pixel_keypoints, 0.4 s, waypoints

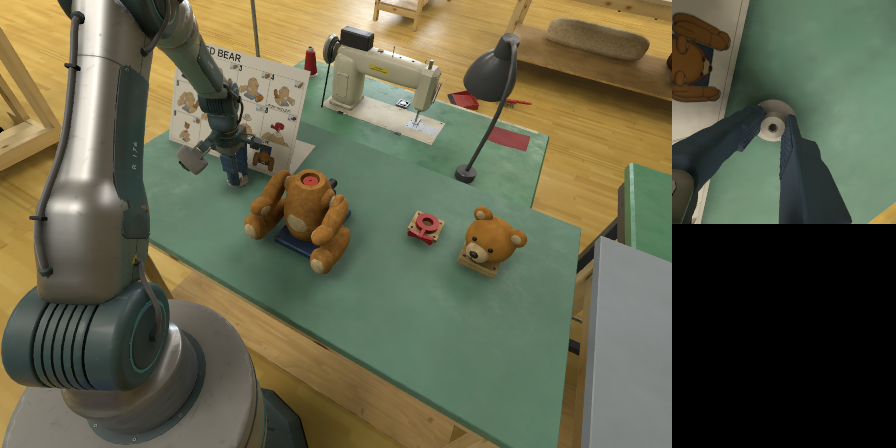R -282 -125 974, -8 65 76, -33 70 -63, 26. Base. Camera 1551, 6 -65 -75

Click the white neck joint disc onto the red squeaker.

R392370479401421473397427489 B500500500
